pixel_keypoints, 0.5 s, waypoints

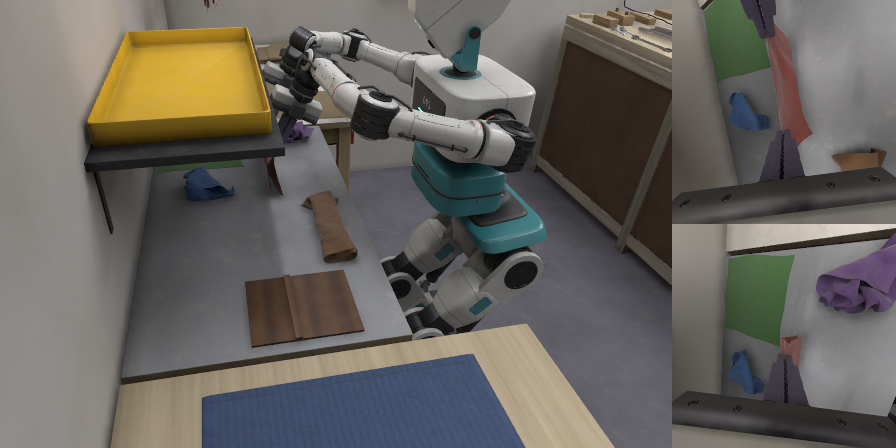R -206 -296 1552, -45 81 38, 86 28 42, 2. L -168 -196 1407, -46 76 45, 87 28 41, 2. Base. Camera 756, 1 -83 -56

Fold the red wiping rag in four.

R444291500423343498427346496 L453329498433386495429383497 B500500500
